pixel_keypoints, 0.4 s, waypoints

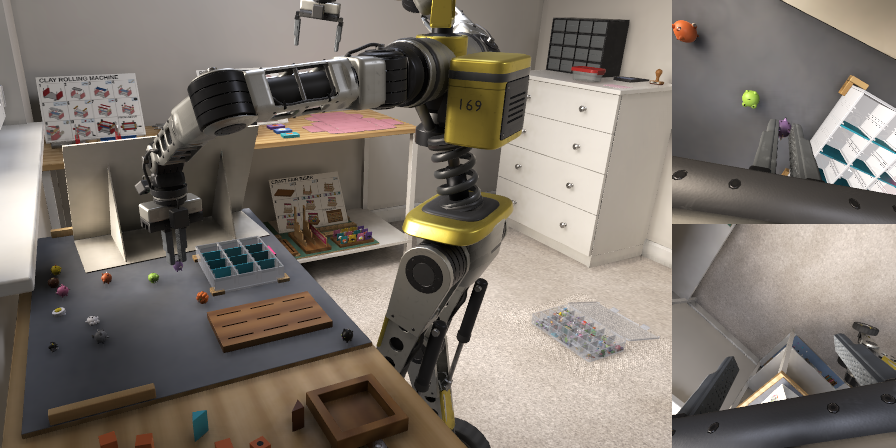R -58 -535 1681, -13 89 45, 98 18 -7, 110. L -325 66 1150, -1 93 37, 77 -23 59, 13. Base. Camera 551, 1 -93 -37

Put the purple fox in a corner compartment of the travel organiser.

L343441509355523503342524515 B500500500
